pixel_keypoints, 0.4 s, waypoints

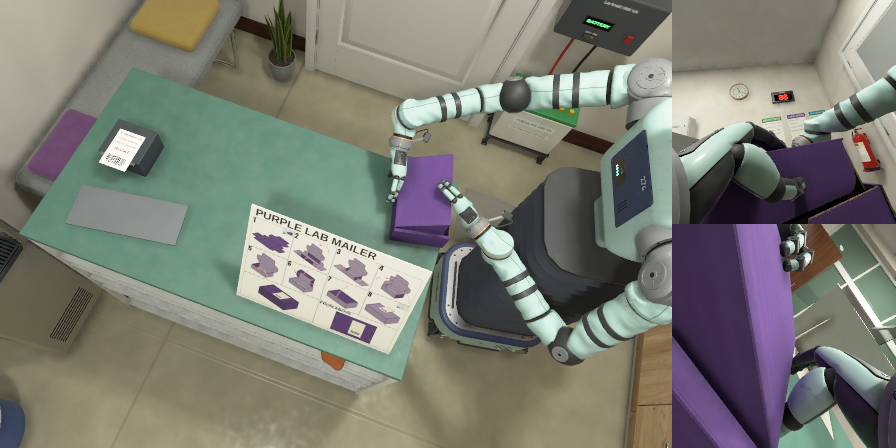R 154 -104 1328, -27 61 75, -3 77 -64, 81, tips 13 -11 103, 17 89 104, 3 90 105. L 298 -95 1261, -40 -62 67, 59 39 71, 33, tips 15 -18 104, 18 -62 105, 4 -66 105. Base. Camera 2101, 8 -38 -92

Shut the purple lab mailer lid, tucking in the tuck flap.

R569398500552425500554463500t500500500i500500500m500499500 L636490509613454504607446516t499490498i500508499m500505499 B500500500
